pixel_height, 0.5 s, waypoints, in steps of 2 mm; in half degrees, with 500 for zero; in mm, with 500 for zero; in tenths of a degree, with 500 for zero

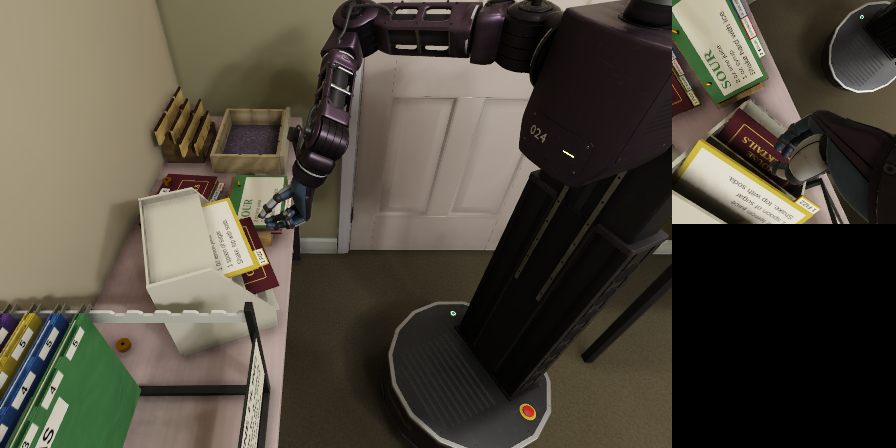R -120 541 558, -84 42 -34, 39 91 15, 12, tips 13 27 104, 20 52 105, 5 52 105, -9 34 56, -18 33 50. Base. Camera 1466, 2 70 71, 100 -3 0

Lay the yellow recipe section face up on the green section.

R238229462498493506501t500499500i500500500m500500500r500500500l500500500 B500500500
